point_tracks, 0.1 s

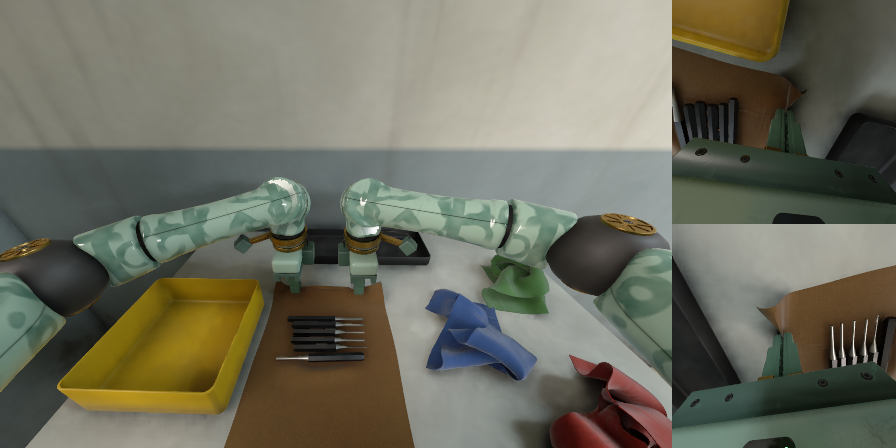R 50 139 493, 0 83 55, 0 55 -83, 2. L -89 137 497, 0 84 55, 0 -55 84, 2. Base. Head 0 32. Camera 1244, 0 -85 -52
0: (361.0, 243.5, 0.427)
1: (357.2, 282.3, 0.502)
2: (358.0, 290.1, 0.484)
10: (288.9, 241.9, 0.431)
11: (295.5, 281.0, 0.506)
12: (294.0, 288.6, 0.488)
base: (0.000, 0.000, 0.000)
head: (0.000, 0.551)

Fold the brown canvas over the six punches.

0: (362.2, 240.7, 0.410)
1: (358.2, 280.1, 0.488)
2: (359.0, 287.6, 0.472)
10: (286.7, 238.9, 0.414)
11: (294.0, 278.5, 0.491)
12: (292.6, 285.9, 0.475)
head: (-0.002, 0.551)
